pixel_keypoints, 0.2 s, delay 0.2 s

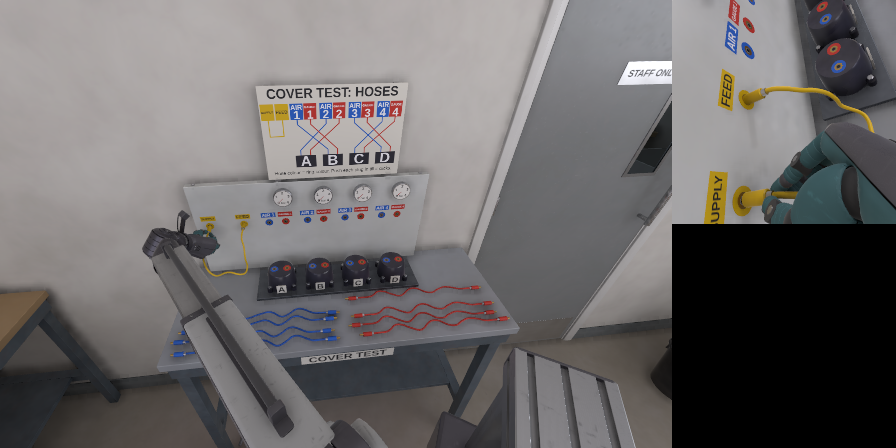R -452 37 1040, -34 -28 90, 77 46 44, 9, tips 21 43 121, 21 60 122, 4 74 123, -13 74 119, -28 76 107. Base. Head -64 35. Camera 1696, 0 -82 -58

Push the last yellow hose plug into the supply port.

R369528510368509511373513506t505508494i499478491m500500500r500499500l500500500 B500500500
